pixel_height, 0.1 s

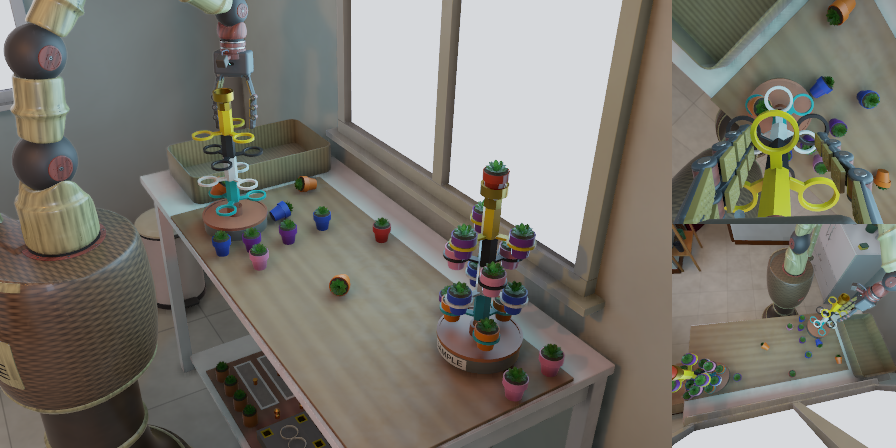R -272 694 1741, -2 99 -14, 99 0 -16, 72. Base. Camera 992, -1 50 87, 100 2 0

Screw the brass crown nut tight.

R234112317500498500500 B500500500
